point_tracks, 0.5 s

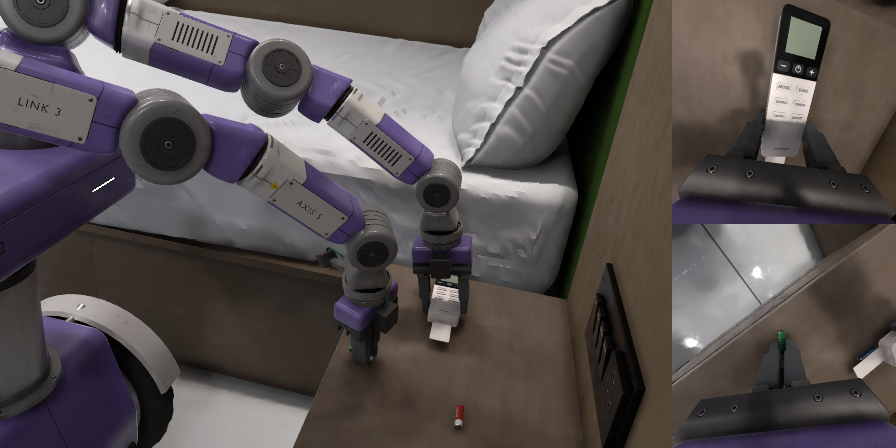R 44 195 1012, 0 79 61, 62 -48 62, 9. L 188 136 1132, 12 88 46, 97 0 -25, 53. Camera 626, 9 -90 -43
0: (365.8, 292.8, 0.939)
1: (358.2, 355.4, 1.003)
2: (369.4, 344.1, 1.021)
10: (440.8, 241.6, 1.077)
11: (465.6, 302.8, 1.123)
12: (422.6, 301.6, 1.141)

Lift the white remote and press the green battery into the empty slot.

0: (356.7, 267.8, 0.885)
1: (356.7, 333.8, 0.952)
2: (363.1, 324.5, 0.966)
10: (437.7, 209.8, 1.056)
11: (458.3, 280.5, 1.080)
12: (420.3, 280.1, 1.092)
